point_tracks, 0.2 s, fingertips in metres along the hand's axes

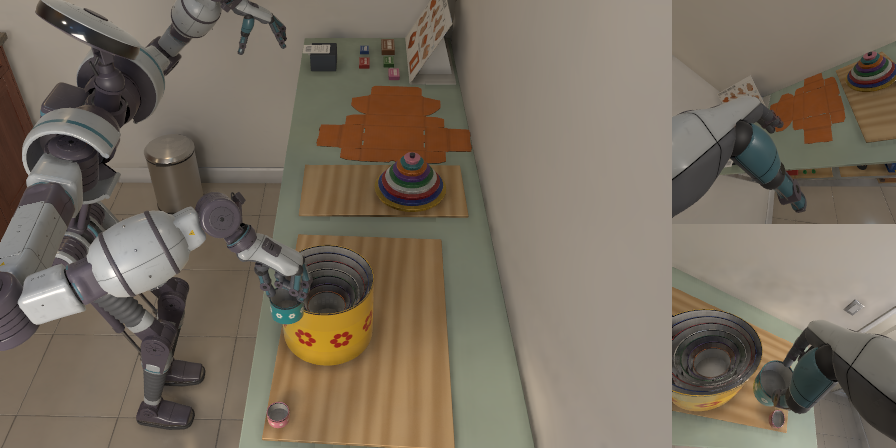R -112 150 1449, 3 75 66, 97 15 -21, 29, tips 21 25 153, 22 94 154, 9 55 80. L -248 -595 2203, 2 75 66, -95 23 -23, 119, tips 21 14 152, 30 -130 154, 6 -130 154. Base. Camera 1373, -2 -75 -66
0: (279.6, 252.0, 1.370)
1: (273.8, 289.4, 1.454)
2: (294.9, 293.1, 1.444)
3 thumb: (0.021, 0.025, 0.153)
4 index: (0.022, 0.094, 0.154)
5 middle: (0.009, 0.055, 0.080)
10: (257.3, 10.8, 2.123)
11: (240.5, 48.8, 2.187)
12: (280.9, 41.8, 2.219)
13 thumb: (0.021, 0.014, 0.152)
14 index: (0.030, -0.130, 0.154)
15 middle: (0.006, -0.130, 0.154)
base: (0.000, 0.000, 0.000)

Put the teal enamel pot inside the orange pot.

0: (291.9, 236.9, 1.392)
1: (288.5, 274.9, 1.475)
2: (303.1, 276.6, 1.470)
3 thumb: (0.023, 0.046, 0.148)
4 index: (0.024, 0.076, 0.151)
10: (257.4, 10.9, 2.124)
11: (240.7, 48.9, 2.187)
12: (281.0, 41.8, 2.220)
